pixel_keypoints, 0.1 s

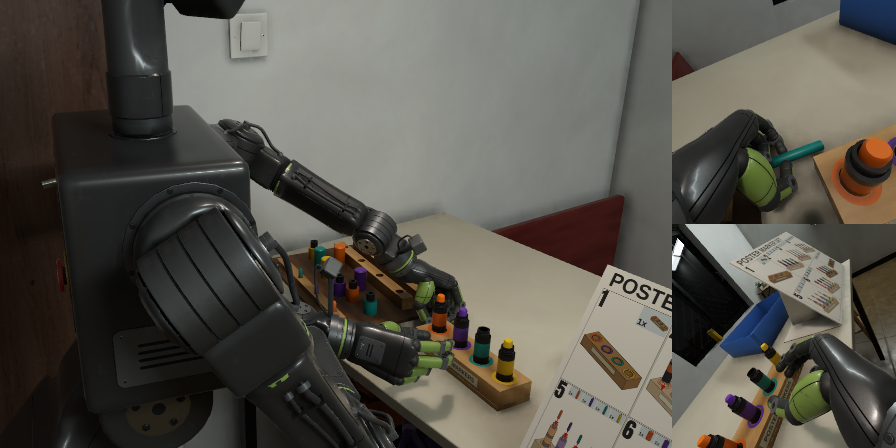R 151 182 1099, 76 7 65, 61 30 -74, 32, tips 15 23 124, 23 70 126, 6 71 126, -10 40 66, -21 39 60. L 200 191 1322, 17 99 3, -87 16 -47, 2, tips 18 -33 106, 19 -56 108, 6 -44 64, -10 -41 57, -22 -41 52. Base. Camera 1405, 2 -93 -36

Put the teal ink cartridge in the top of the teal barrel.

R541680500584663501610686498t500500500m500500500r500500500l500500500 L597550497604647498611644496t499500499i500506496m500500499r500500500l500499499 B500500500
